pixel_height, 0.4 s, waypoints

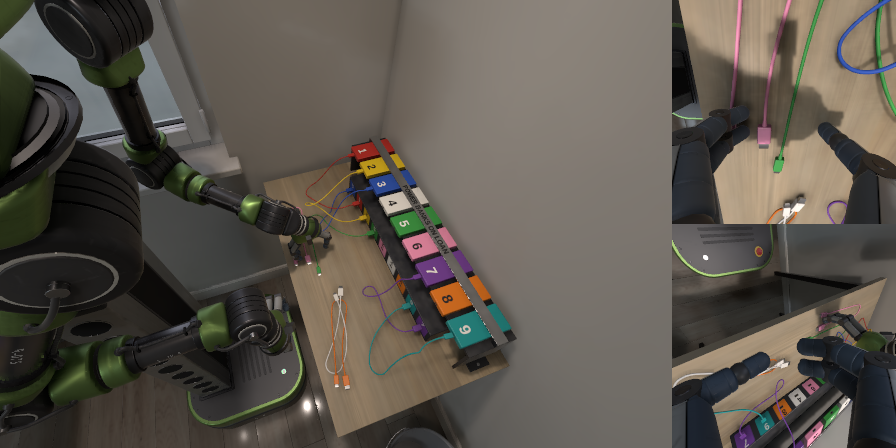R -120 789 274, 5 81 58, -28 -55 79, 25, tips 0 -22 129, 12 20 130, -12 20 131. L -67 886 524, 10 99 4, 94 -11 33, 73, tips 0 46 146, 12 -44 147, -12 -44 146. Base. Camera 910, 1 82 58, 100 -1 0

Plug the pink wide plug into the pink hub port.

R283315120500500500499t500500500i500500500m500500500 L305251022500500500499t500500500i500500500m500500500 B500500500
